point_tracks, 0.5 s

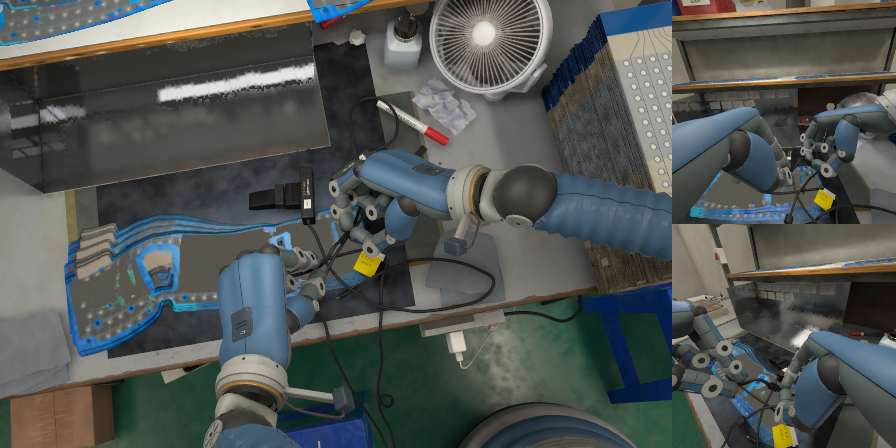R 25 13 1001, -45 55 70, -58 -78 23, 0, tips 30 62 176, 34 87 178, 11 72 101, -19 69 90. L -41 70 929, 38 -16 91, 42 91 -2, 0, tips 27 -59 200, 31 -85 201, 11 -72 101, -19 -69 89. Camera 1066, 0 -23 -97
0: (386.8, 188.2, 0.917)
1: (353.3, 235.3, 0.999)
2: (346.3, 225.9, 1.004)
3: (0.030, 0.062, 0.176)
4: (0.034, 0.087, 0.178)
5: (0.011, 0.072, 0.101)
6: (-0.019, 0.069, 0.090)
10: (271.7, 288.9, 0.820)
11: (311.4, 274.4, 0.929)
12: (305.9, 262.7, 0.929)
13: (0.027, -0.059, 0.200)
14: (0.031, -0.085, 0.201)
15: (0.011, -0.072, 0.101)
16: (-0.019, -0.069, 0.089)

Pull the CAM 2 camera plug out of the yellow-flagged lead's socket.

0: (382.9, 173.7, 0.903)
1: (357.7, 219.7, 0.996)
2: (351.0, 210.2, 1.002)
3: (0.031, 0.071, 0.172)
4: (0.035, 0.078, 0.173)
6: (-0.019, 0.069, 0.089)
10: (268.8, 279.4, 0.851)
11: (300.3, 256.9, 0.962)
12: (293.1, 246.7, 0.960)
13: (0.028, -0.082, 0.193)
14: (0.034, -0.066, 0.194)
15: (0.011, -0.071, 0.101)
16: (-0.018, -0.069, 0.090)
